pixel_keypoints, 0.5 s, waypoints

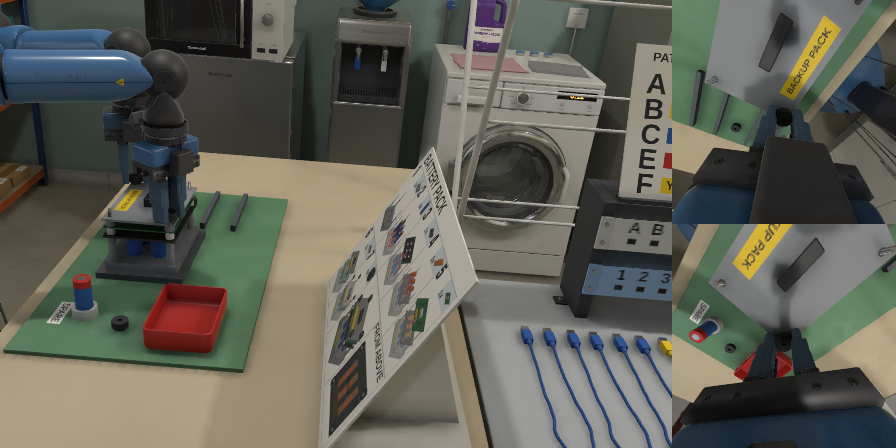R -273 -20 1112, -7 90 43, 60 -31 74, 23. L -363 -89 1237, -7 90 43, -96 6 -28, 24. Base. Camera 1414, 7 -90 -43

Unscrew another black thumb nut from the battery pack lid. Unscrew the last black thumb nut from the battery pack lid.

R330375500335483507332476493 L296330500298428498303423502 B500500500
